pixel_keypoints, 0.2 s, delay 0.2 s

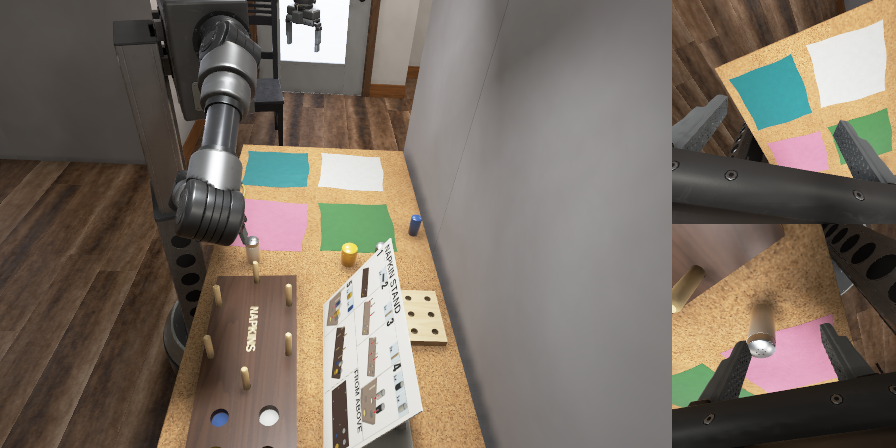R -294 36 1168, 1 53 85, -97 -20 14, 72. L -117 -640 1487, -7 76 65, 84 40 -37, 110. Base. Camera 934, 6 -76 -65

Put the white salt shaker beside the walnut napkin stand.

R395480515420518514390509514 L467176500 B500500500
